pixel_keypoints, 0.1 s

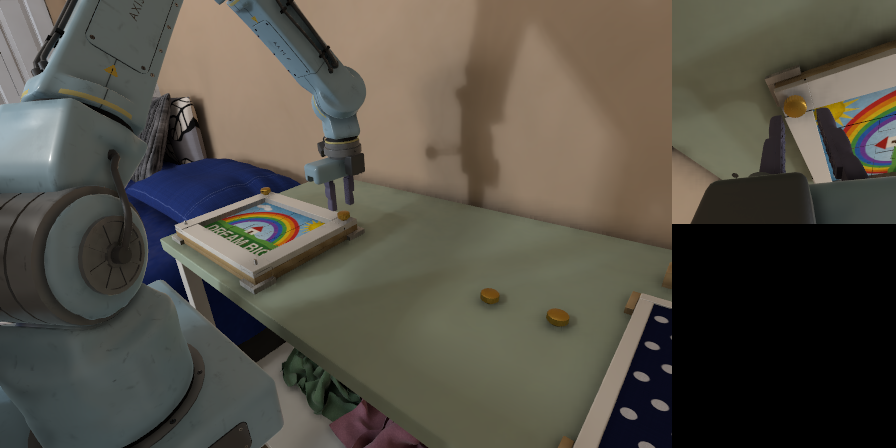R 22 -50 733, 9 90 42, -79 32 -52, 31. Base. Camera 341, -10 -90 -42

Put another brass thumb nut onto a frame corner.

R505370500519457498501466502 B483500500
